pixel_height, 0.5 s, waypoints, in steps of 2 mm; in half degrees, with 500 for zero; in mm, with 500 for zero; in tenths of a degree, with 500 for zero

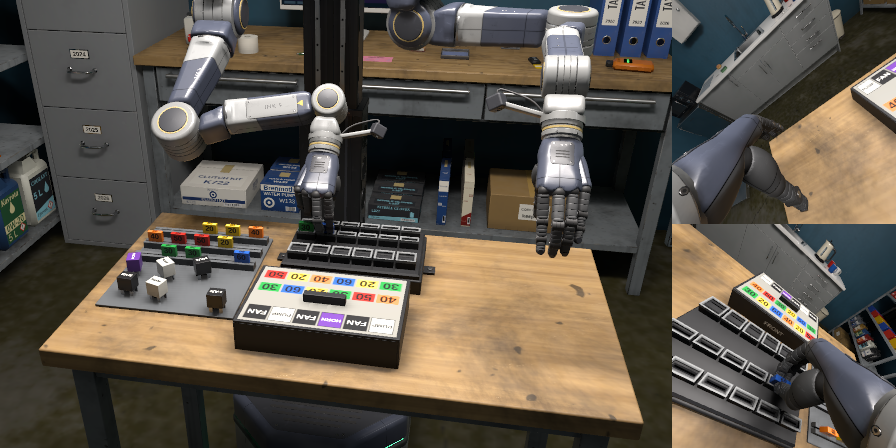R -17 616 1174, 2 100 -5, -21 -4 -98, 2, tips 16 38 123, 24 55 125, 7 55 124, -10 43 56, -22 42 51. L 318 495 937, -1 100 0, 17 0 99, 96, tips 15 12 123, 21 -106 124, 4 -106 125, -13 -107 122, -28 -104 102. Base. Camera 1566, 0 46 89, 100 0 0

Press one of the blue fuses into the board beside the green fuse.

R325222479503500501505t500497500i500503500m500503500r500500500l500500500 L541229535500500500500 B500500500
